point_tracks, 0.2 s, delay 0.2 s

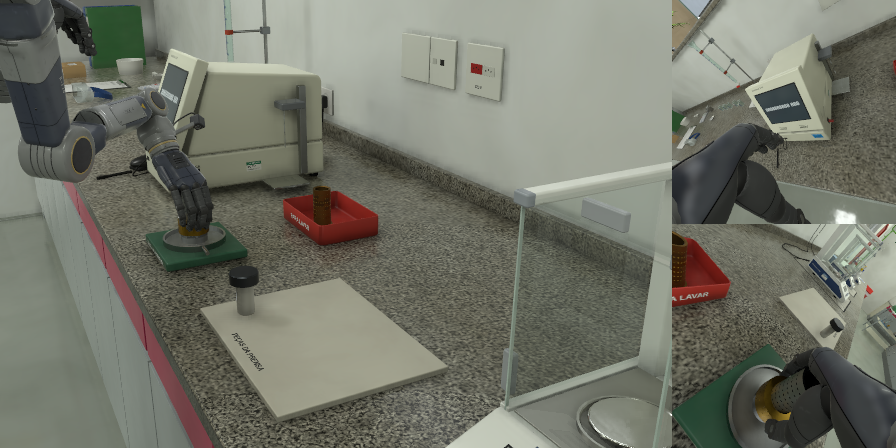R -284 -10 1429, 2 94 35, 70 24 -67, 51, tips 15 14 124, 21 81 125, 3 81 125, -12 75 122, -27 77 109. L -561 -360 1517, 1 94 34, -48 31 -82, 96, tips 15 12 123, 21 -106 124, 4 -106 125, -13 -107 122, -28 -104 102. Base. Camera 550, -1 -94 -35
0: (186.9, 159.5, 1.387)
1: (182.2, 213.8, 1.454)
2: (202.5, 222.3, 1.405)
3: (0.015, 0.014, 0.124)
4: (0.021, 0.081, 0.125)
5: (0.003, 0.081, 0.125)
6: (-0.012, 0.075, 0.122)
7: (-0.027, 0.077, 0.109)
10: (61.1, -7.7, 1.476)
11: (46.8, 55.2, 1.470)
12: (89.9, 49.0, 1.565)
13: (0.015, 0.012, 0.123)
14: (0.021, -0.106, 0.124)
15: (0.004, -0.106, 0.125)
16: (-0.013, -0.107, 0.122)
17: (-0.028, -0.104, 0.102)
base: (0.000, 0.000, 0.000)

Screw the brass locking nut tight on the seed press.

0: (187.3, 159.3, 1.387)
1: (193.4, 213.2, 1.455)
2: (190.7, 222.8, 1.402)
3: (0.017, 0.036, 0.120)
4: (0.021, 0.069, 0.124)
5: (0.004, 0.074, 0.124)
10: (61.2, -7.7, 1.476)
11: (46.9, 55.1, 1.469)
12: (90.0, 49.1, 1.565)
